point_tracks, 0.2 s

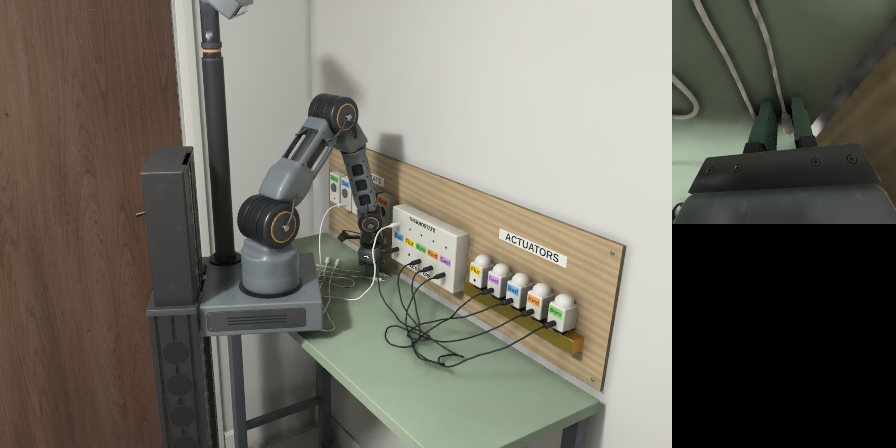R 113 138 1974, 10 83 55, 38 -54 75, 21. Base. Camera 837, 0 -94 -35
0: (370.5, 236.5, 1.908)
1: (371.0, 274.2, 1.958)
2: (375.7, 265.8, 1.989)
base: (0.000, 0.000, 0.000)

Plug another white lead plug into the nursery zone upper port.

0: (370.4, 236.8, 1.908)
1: (372.1, 272.3, 1.967)
2: (374.5, 268.2, 1.982)
